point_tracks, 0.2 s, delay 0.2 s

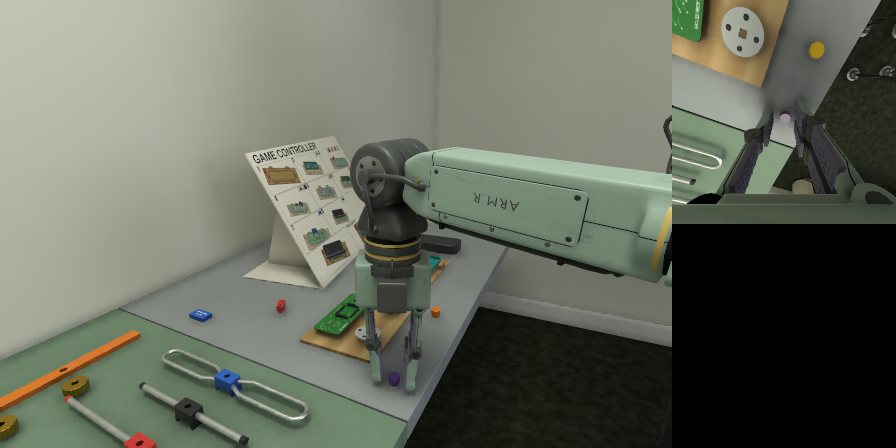R 72 179 495, 5 96 28, 99 0 -16, 27. Base. Camera 342, -4 -96 -28
0: (391.6, 277.3, 0.461)
1: (373.4, 363.9, 0.499)
2: (411.0, 365.9, 0.492)
base: (0.000, 0.000, 0.000)

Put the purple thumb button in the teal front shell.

0: (392.2, 276.3, 0.462)
1: (380.4, 363.3, 0.498)
2: (405.1, 364.6, 0.493)
